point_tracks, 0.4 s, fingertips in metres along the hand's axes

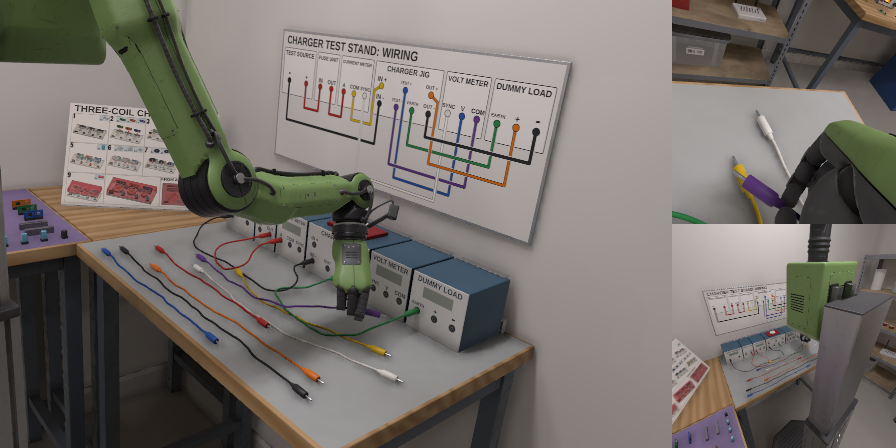R 38 165 1065, -2 88 48, 1 48 -88, 0, tips 17 40 106, 19 56 107, 7 45 65, -10 42 58. Base. Camera 536, 11 -95 -31
0: (358.5, 257.5, 1.008)
1: (355.6, 310.5, 1.074)
2: (356.0, 317.2, 1.057)
3 thumb: (0.017, 0.040, 0.106)
4 index: (0.019, 0.056, 0.107)
5 middle: (0.007, 0.045, 0.065)
6 ring: (-0.010, 0.042, 0.058)
base: (0.000, 0.000, 0.000)

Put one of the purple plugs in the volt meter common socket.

0: (364.7, 256.9, 1.011)
1: (358.8, 307.4, 1.082)
2: (361.1, 314.6, 1.065)
3 thumb: (0.018, 0.042, 0.105)
4 index: (0.019, 0.053, 0.106)
